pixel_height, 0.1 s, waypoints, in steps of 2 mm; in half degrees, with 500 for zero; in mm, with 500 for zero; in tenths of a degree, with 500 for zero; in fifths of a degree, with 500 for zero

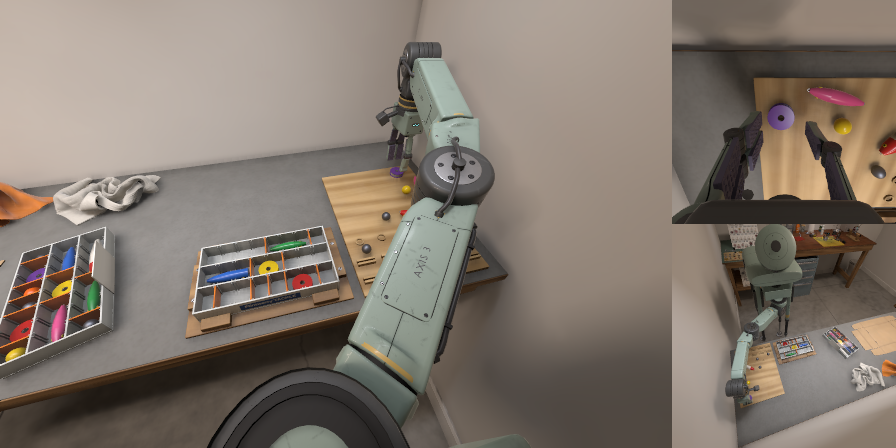R 182 398 641, -1 100 -1, 25 -1 -97, 54. Base. Head -14 46. Camera 1261, 0 72 69, 100 0 0

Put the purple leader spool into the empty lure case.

R398158432501499500500 B500500500 E504498
